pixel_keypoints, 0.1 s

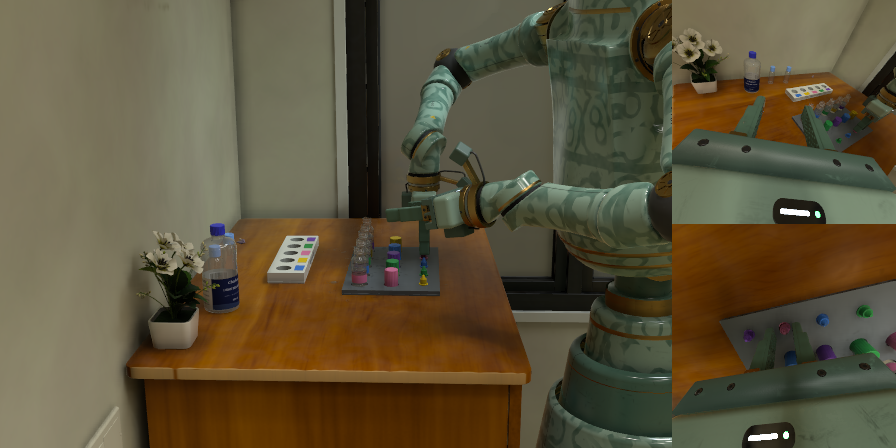R 181 46 1737, 3 97 25, -10 25 -96, 24. L 110 -20 1360, -75 6 65, 63 -20 75, 52. Base. Camera 520, -2 -97 -25

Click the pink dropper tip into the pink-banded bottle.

R586453501 L631471500 B500500500
